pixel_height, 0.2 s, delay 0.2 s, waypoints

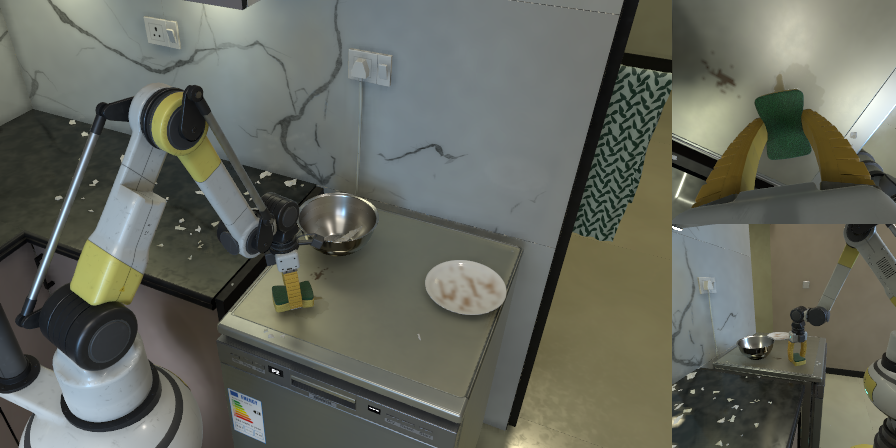R -102 1055 1108, 9 100 2, 24 -1 -97, 47. Camera 1070, 0 60 80, 100 0 0

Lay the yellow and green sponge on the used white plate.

R311292015501502500498
